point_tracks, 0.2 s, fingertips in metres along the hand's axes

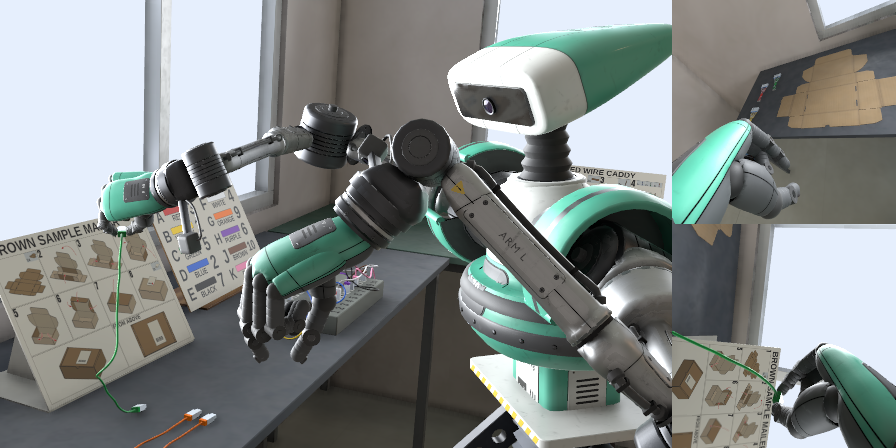R -331 10 1312, -27 40 88, -96 -6 -26, 1, tips 13 36 124, 16 60 125, 6 45 64, -10 42 58, -22 41 52. L -50 114 772, -12 94 33, 97 4 23, 9, tips 15 -30 124, 15 -64 125, 6 -44 74, -10 -40 66, -21 -39 59. Base. Camera 635, 6 -98 -21
0: (125.6, 196.5, 1.207)
1: (129.0, 229.7, 1.315)
2: (114.8, 228.8, 1.310)
3 thumb: (0.013, 0.036, 0.124)
4 index: (0.016, 0.060, 0.125)
5 middle: (0.006, 0.045, 0.064)
6 ring: (-0.010, 0.042, 0.058)
7 little: (-0.022, 0.041, 0.052)
10: (293.4, 224.1, 0.733)
11: (295.5, 347.4, 0.776)
12: (264.2, 347.1, 0.769)
13 thumb: (0.015, -0.030, 0.124)
14 index: (0.015, -0.064, 0.125)
15 middle: (0.006, -0.044, 0.074)
16 ring: (-0.010, -0.040, 0.066)
17 little: (-0.021, -0.039, 0.059)
base: (0.000, 0.000, 0.000)

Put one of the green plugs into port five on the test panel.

0: (128.8, 149.1, 1.204)
1: (123.8, 186.2, 1.309)
2: (110.2, 185.5, 1.302)
3 thumb: (0.014, 0.044, 0.121)
4 index: (0.017, 0.051, 0.122)
5 middle: (0.006, 0.045, 0.063)
6 ring: (-0.010, 0.043, 0.057)
7 little: (-0.022, 0.042, 0.052)
10: (293.4, 224.5, 0.733)
11: (295.5, 347.7, 0.776)
12: (264.2, 347.4, 0.769)
15 middle: (0.006, -0.043, 0.074)
